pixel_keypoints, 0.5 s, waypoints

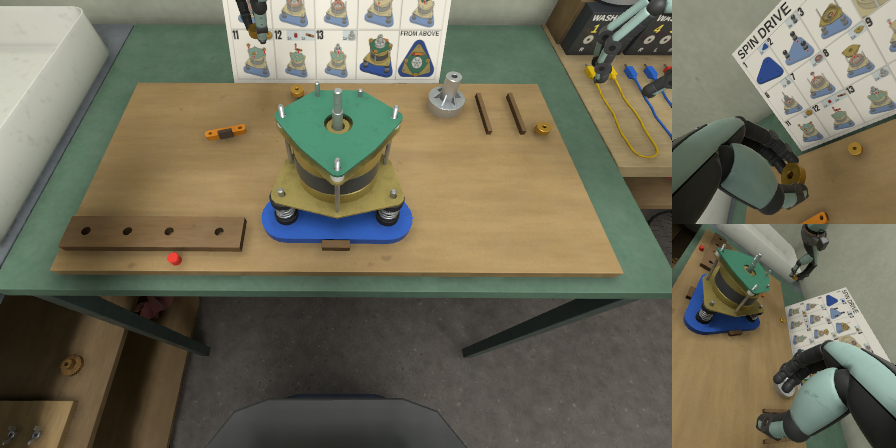R 302 -151 330, 0 48 87, -81 -51 28, 33, tips 12 17 104, 20 62 105, 5 62 105. L -106 -264 431, 1 48 88, 43 79 -44, 18, tips 13 -22 104, 20 -53 105, 6 -53 105. Base. Head 0 46. Camera 1239, 0 -49 -87

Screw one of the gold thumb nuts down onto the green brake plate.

R893100499816295502766267498t500500500i500500500 L408097255443262331425250309t501482494i498508497m499510496 B500500500
